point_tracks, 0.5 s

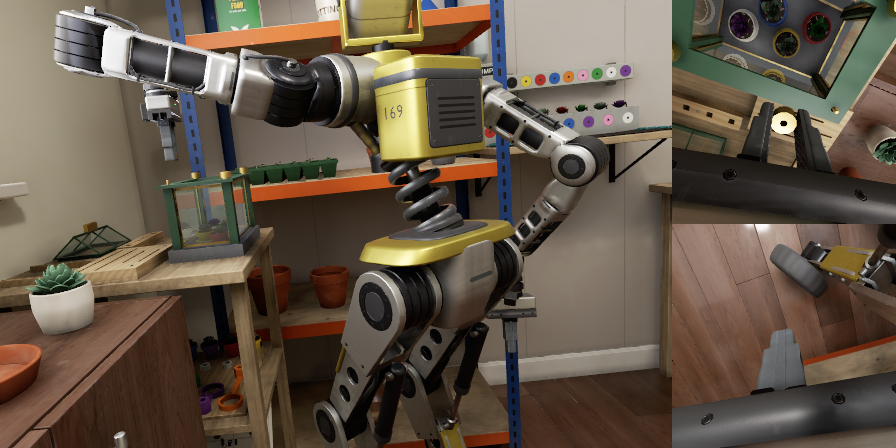R 414 290 1072, 6 100 3, -100 6 7, 0. L -360 -150 989, 10 98 16, 15 15 -98, 22. Base. Camera 1033, -10 -98 -17
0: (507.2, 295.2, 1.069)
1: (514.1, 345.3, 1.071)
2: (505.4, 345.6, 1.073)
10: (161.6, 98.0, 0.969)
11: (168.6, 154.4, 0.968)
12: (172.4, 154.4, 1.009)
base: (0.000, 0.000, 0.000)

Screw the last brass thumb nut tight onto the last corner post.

0: (507.2, 295.2, 1.069)
1: (514.1, 345.3, 1.071)
2: (505.3, 345.6, 1.073)
10: (158.4, 98.9, 0.922)
11: (169.1, 157.9, 0.928)
12: (166.9, 158.3, 0.955)
